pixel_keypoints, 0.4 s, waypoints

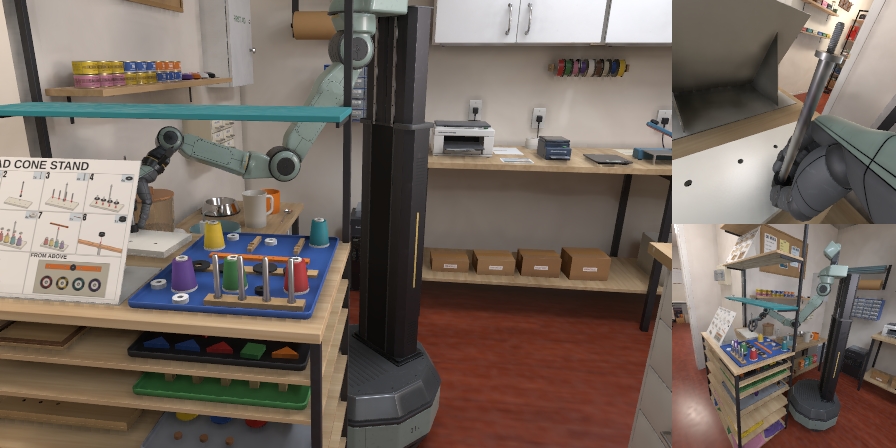R -552 -1 1382, 15 99 -4, -92 12 -38, 16, tips 19 39 148, 31 74 150, 8 76 149, -13 49 74. Base. Camera 1327, 0 -95 -31

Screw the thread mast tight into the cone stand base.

R303433502302498494295497505t502514496i499490497m500492497r500501496 B500500500
